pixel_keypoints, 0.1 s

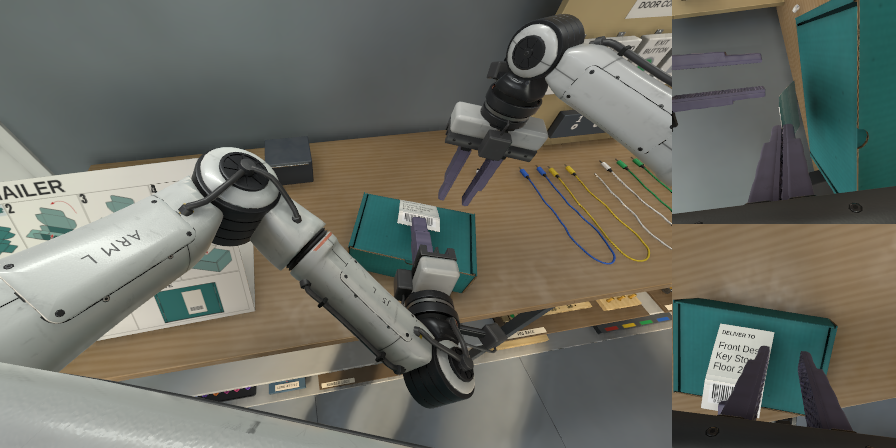R 228 -56 551, -8 60 80, 96 26 -10, 34. L 149 3 523, 13 -64 76, -5 76 65, 0. Base. Head 10 52. Camera 554, 0 -61 -79

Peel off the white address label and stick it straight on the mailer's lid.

R619386539583456533611465529 L585584519579512512580503519 B500500500 E499499
